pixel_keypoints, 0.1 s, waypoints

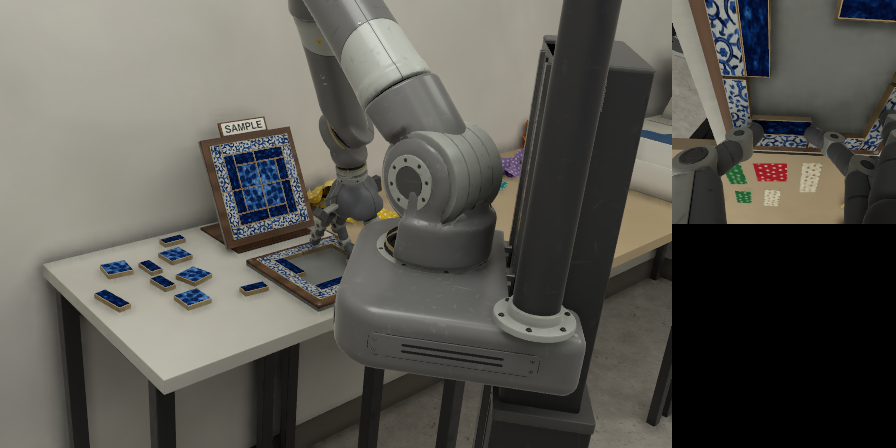R 53 60 1529, 11 85 51, -65 -33 69, 49, tips 0 -37 176, 30 113 166, 0 36 178, -30 113 166. Base. Camera 1482, 6 -92 -39

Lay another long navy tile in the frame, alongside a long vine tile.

R519466500533550503516536496t500502500i500502499m500497499r500501499 B500500500
